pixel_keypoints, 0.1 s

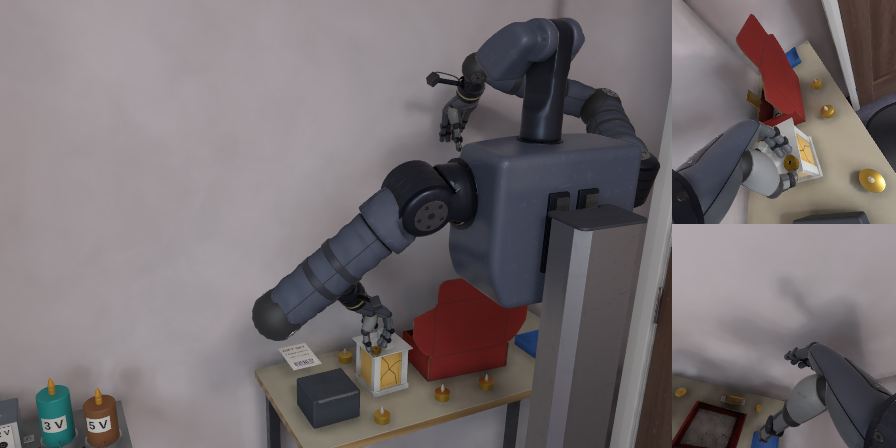R 295 -209 1665, -1 95 32, -16 -32 93, 96, tips 15 -12 123, 21 106 124, 4 106 125, -13 107 122, -28 104 102. L 97 293 1590, -2 94 33, -77 20 -60, 26, tips 16 -26 124, 24 -67 125, 7 -68 125, -10 -41 59, -22 -41 53. Camera 1721, 0 -95 -33

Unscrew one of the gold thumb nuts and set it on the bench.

R617306500 L540611500529679505549675495t499500500i500501500m500500500r500501505l501501504
